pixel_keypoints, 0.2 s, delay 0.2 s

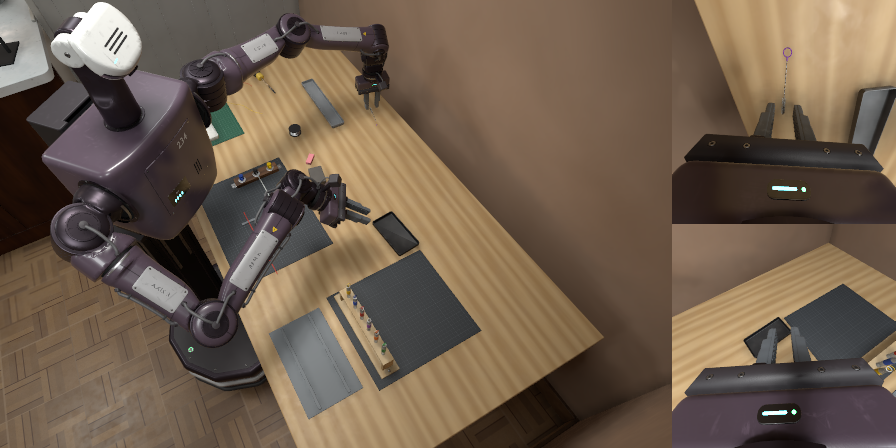R 74 -22 1115, 85 32 43, -3 83 -55, 19. L 129 -434 1570, 5 56 83, -97 23 -10, 26. Base. Camera 1905, -5 -55 -83

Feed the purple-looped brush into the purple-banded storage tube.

R488463500 L535288515528331514540327514 B500500500
